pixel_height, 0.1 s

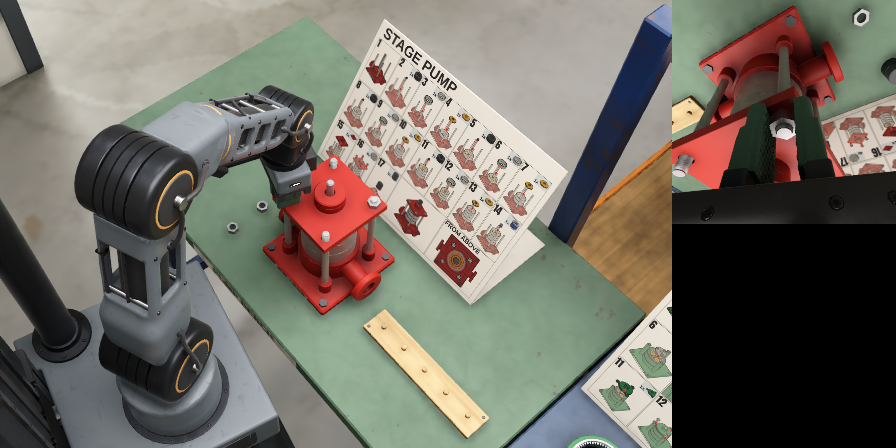R -60 1061 724, -1 100 0, -38 0 93, 18. Base. Camera 1254, 2 85 53, 100 -2 0

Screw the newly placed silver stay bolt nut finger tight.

R285191194501544500482 B500500500
